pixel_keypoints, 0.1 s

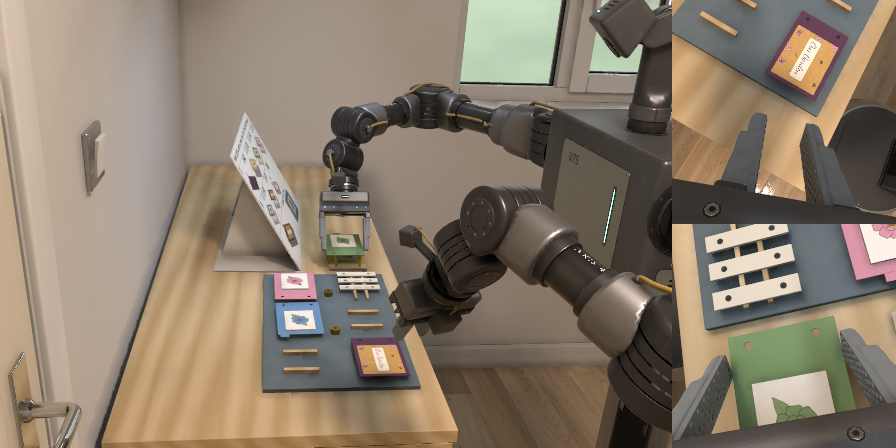R 20 48 1526, 2 98 -22, -99 0 -10, 84. L 110 154 995, -26 56 79, 91 -12 39, 28. Base. Camera 1483, 4 -93 -37

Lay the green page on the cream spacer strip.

R509449515531525515489525516 L604596500587651500559659500 B500500500
